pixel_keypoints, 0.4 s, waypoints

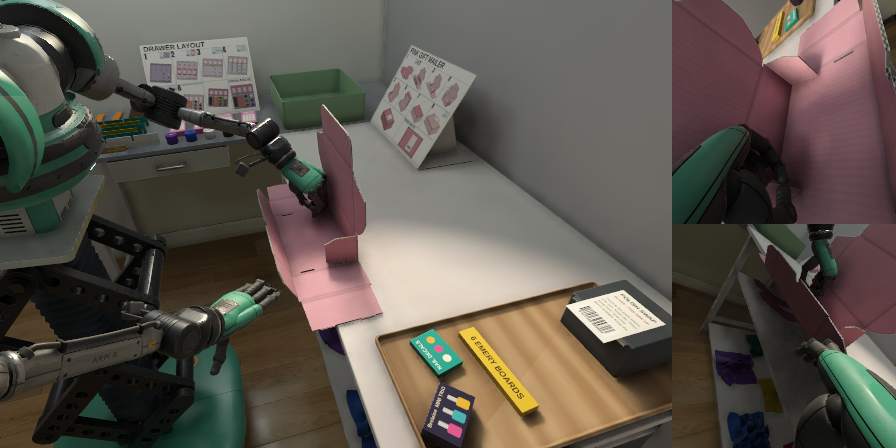R -174 202 724, 11 68 73, 38 -71 60, 96, tips 15 -36 106, 21 130 107, 4 130 107, -13 131 105, -31 125 83. L -54 -33 967, 24 71 67, -77 -29 58, 0, tips 16 -36 105, 20 -50 107, 6 -46 61, -10 -44 55, -22 -42 50. Base. Camera 1346, -3 -81 -59

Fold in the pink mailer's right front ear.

R399601492401697487433618492t500500500i500500500m500500501r500500500l500500500 L465433519475487517481490517t504481490i503516488m500501502r500501501l501502502 B501500500
